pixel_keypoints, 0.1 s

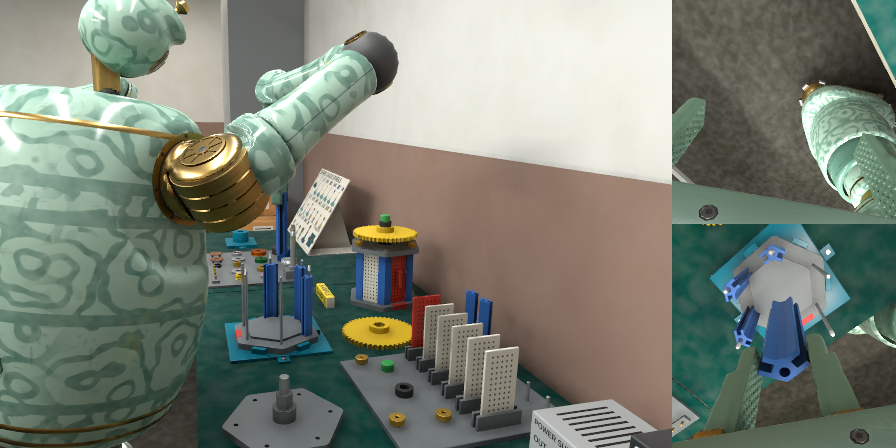R -116 -55 1102, 0 98 19, -18 19 -97, 34. L -517 -103 1284, -3 98 20, 83 13 -54, 110. Base. Camera 487, 1 -98 -20

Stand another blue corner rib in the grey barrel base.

R417372518422455515413460522 L283360500303439500270432500
